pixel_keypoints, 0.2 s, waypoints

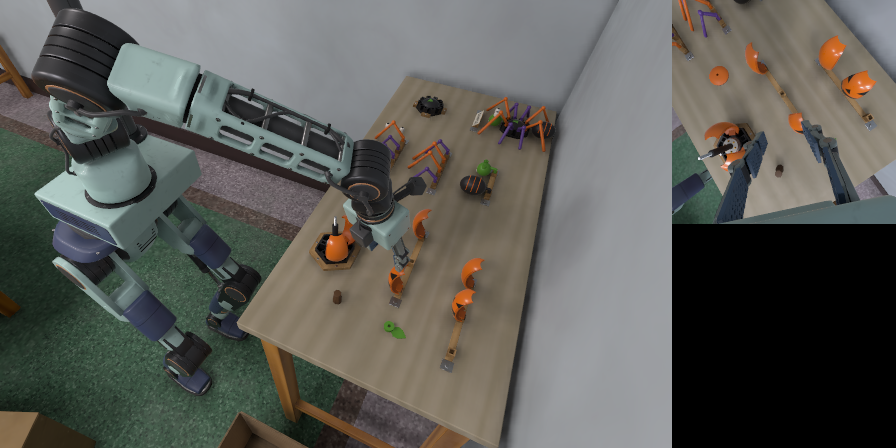R 100 57 781, 21 46 86, 70 54 -46, 62. Base. Camera 1569, 1 -65 -76

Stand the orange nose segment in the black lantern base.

R562501487563527486581574467
